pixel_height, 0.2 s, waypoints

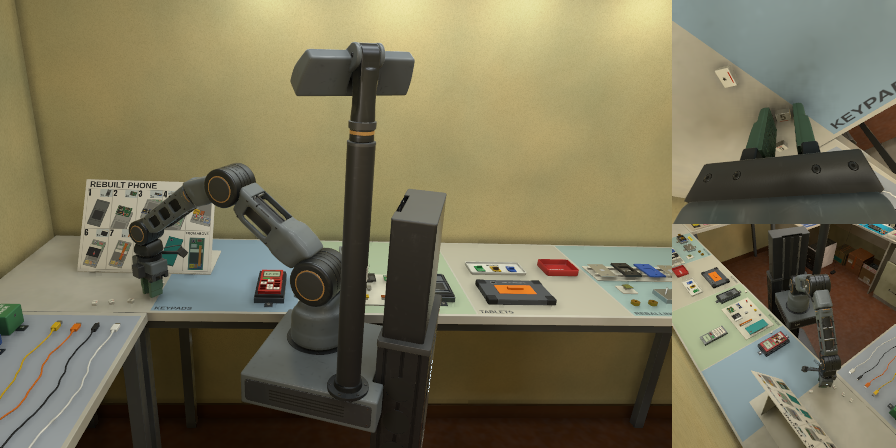R -509 714 1319, 0 100 0, 79 0 -61, 24. Base. Camera 735, 1 35 94, 100 -4 0

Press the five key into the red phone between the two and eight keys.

R152290019500500500500
